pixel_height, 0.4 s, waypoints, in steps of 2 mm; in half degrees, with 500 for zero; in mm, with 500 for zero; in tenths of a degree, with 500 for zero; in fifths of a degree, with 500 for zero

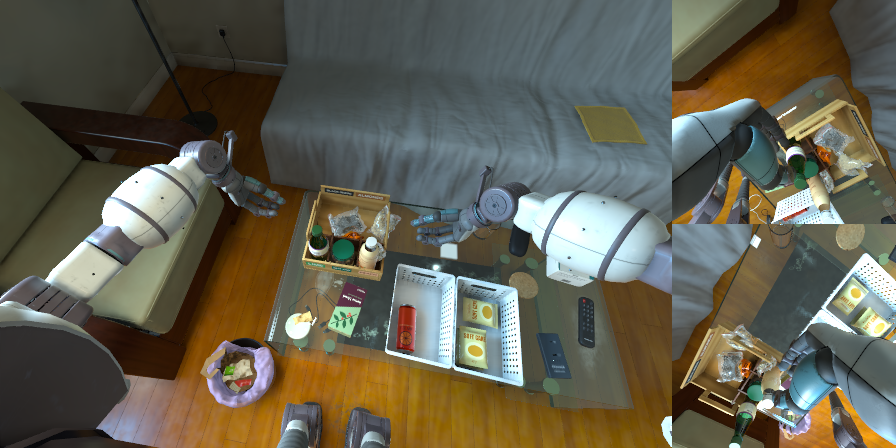R 246 774 434, -86 48 17, 47 88 -9, 37, tips 21 29 153, 30 86 155, 6 87 155. L -183 776 519, 87 48 -14, 47 -88 -9, 36, tips 21 -30 153, 30 -86 155, 6 -86 154. Base. Head 8 60. Camera 1509, 0 87 50, 100 0 0

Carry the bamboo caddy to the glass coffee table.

R429223401500499501499t500500500m500501500 L265197400499501499501t500500500i500500500m500500500 B500500500
